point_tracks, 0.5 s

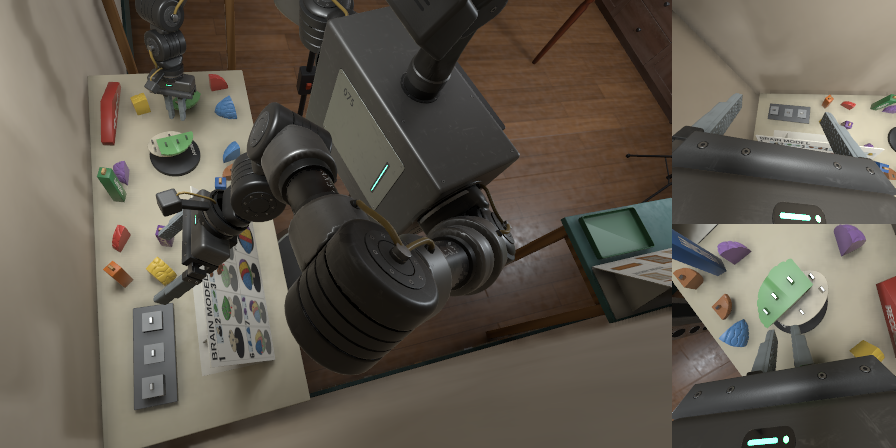R -454 -313 1127, -16 64 75, -99 -14 -10, 20. L -261 60 606, -76 53 38, -22 -76 62, 110. Base. Camera 1955, 21 -38 -90
0: (170.0, 74.9, 1.037)
1: (183.5, 114.8, 1.129)
2: (169.1, 112.5, 1.125)
10: (215.3, 220.4, 0.560)
11: (167.3, 229.6, 0.646)
12: (163.3, 298.9, 0.566)
base: (0.000, 0.000, 0.000)

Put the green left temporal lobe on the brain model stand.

0: (176.6, 68.1, 1.042)
1: (183.7, 106.7, 1.137)
2: (171.7, 99.9, 1.138)
10: (215.4, 220.4, 0.560)
11: (167.3, 229.6, 0.646)
12: (163.4, 298.9, 0.566)
base: (0.000, 0.000, 0.001)
